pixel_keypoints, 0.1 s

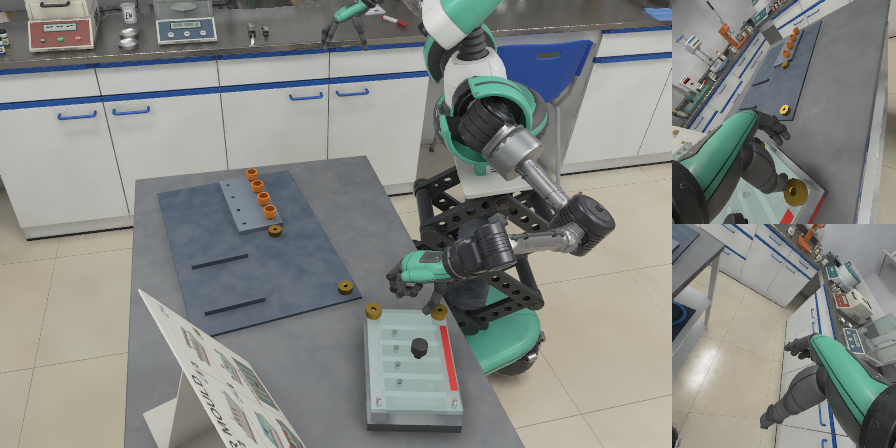R 28 -522 1715, -2 79 61, -100 -3 0, 96, tips 15 -12 123, 21 106 124, 4 106 125, -13 107 122, -28 104 102. L 148 134 1088, -10 76 64, 86 39 -33, 43, tips -4 -16 121, 24 -75 125, 7 -74 125, -10 -40 66, -21 -39 60. Base. Camera 844, 3 -79 -61

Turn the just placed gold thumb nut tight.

R511172500529235500490232500 L608540498612623497576596500t505512501m500500500r500500500l500500500 B500500500
